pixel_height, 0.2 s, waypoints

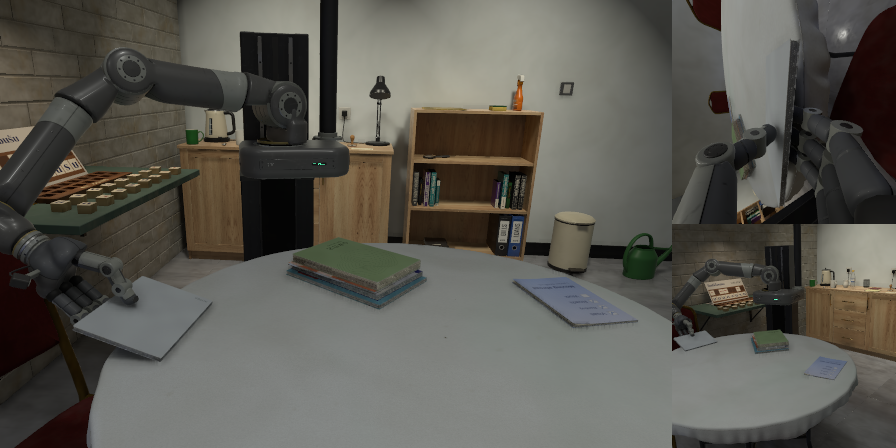R -391 394 776, 84 53 -12, -53 85 7, 8, tips 0 -22 175, 30 10 178, 0 9 178, -30 9 178. Base. Camera 434, 1 29 96, 100 -2 0

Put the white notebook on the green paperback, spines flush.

R125281084500498500492t500529486i500485493m500483492r500483492 B500500500
